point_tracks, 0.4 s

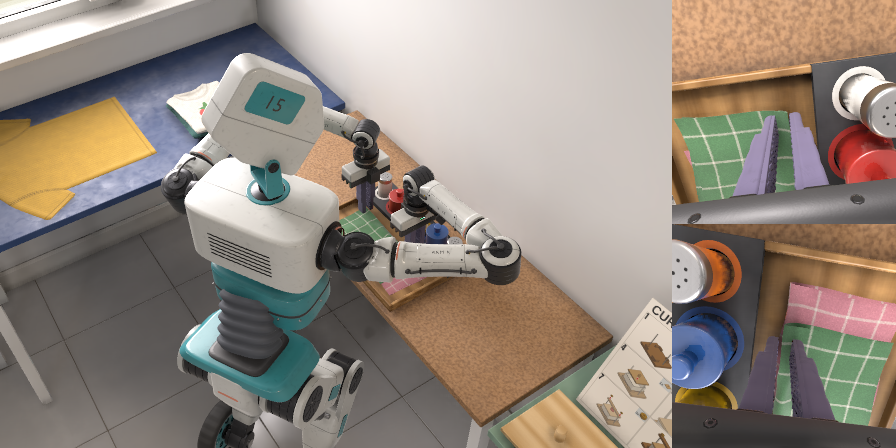R 205 77 1985, 2 70 71, -83 41 -37, 14. L 84 -51 2116, 3 70 72, 83 -41 37, 14. Base. Camera 1512, -3 -70 -71
0: (414.9, 220.4, 1.899)
1: (417.6, 249.6, 1.992)
2: (407.4, 255.0, 1.979)
10: (364.9, 173.3, 2.030)
11: (369.7, 202.5, 2.122)
12: (359.9, 207.4, 2.109)
base: (0.000, 0.000, 0.000)

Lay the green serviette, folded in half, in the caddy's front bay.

0: (419.2, 215.6, 1.896)
1: (421.7, 245.0, 1.988)
2: (411.5, 250.4, 1.975)
10: (368.9, 167.8, 2.025)
11: (373.5, 197.3, 2.117)
12: (363.7, 202.2, 2.105)
